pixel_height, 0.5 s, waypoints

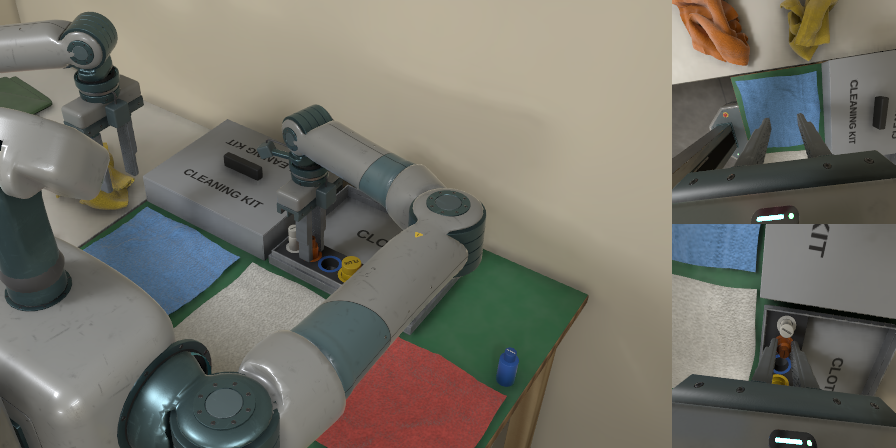R -42 1007 1118, 0 100 0, 58 0 82, 24. L -376 859 1141, 1 100 0, 58 0 81, 49. Base. Camera 1048, 0 65 76, 100 0 0

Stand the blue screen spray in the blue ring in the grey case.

R311239061500500500511 L117175188 B499500500
